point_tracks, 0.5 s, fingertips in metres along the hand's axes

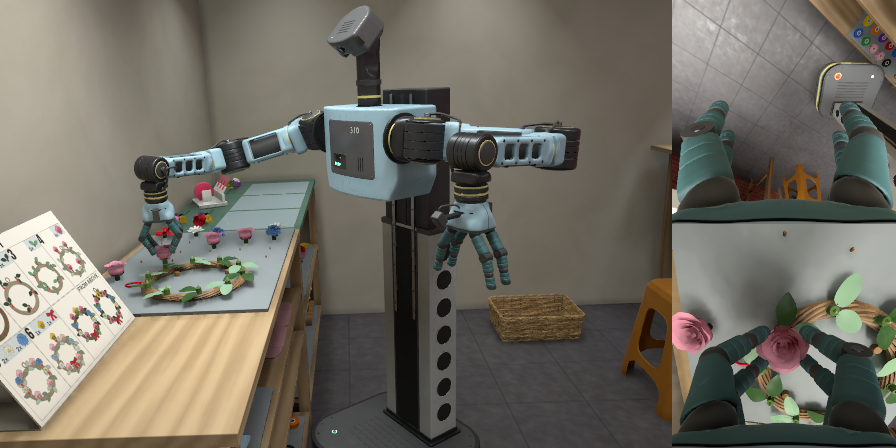R -472 63 1539, 3 94 35, 98 -9 16, 29, tips 19 -21 130, 19 24 130, -19 25 130, -19 -25 130. L 248 86 1041, 5 97 25, -55 -18 82, 112, tips 19 66 131, 19 -66 131, -19 -66 131, -19 66 131. Base. Camera 513, -5 -97 -25
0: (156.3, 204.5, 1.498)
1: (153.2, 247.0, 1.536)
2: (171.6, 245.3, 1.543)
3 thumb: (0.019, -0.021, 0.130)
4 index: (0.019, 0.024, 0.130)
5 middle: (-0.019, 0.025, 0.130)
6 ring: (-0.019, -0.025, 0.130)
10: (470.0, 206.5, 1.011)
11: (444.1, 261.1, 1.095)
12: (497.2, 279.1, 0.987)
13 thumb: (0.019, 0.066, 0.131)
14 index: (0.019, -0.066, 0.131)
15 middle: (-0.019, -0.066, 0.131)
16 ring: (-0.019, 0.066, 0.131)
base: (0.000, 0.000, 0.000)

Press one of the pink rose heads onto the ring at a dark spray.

0: (156.7, 208.1, 1.500)
1: (156.4, 250.1, 1.539)
2: (169.1, 248.9, 1.545)
3 thumb: (0.018, -0.007, 0.124)
4 index: (0.019, -0.002, 0.120)
5 middle: (-0.019, -0.003, 0.119)
6 ring: (-0.019, 0.003, 0.119)
10: (469.8, 206.4, 1.011)
11: (444.0, 261.1, 1.095)
12: (497.1, 279.0, 0.987)
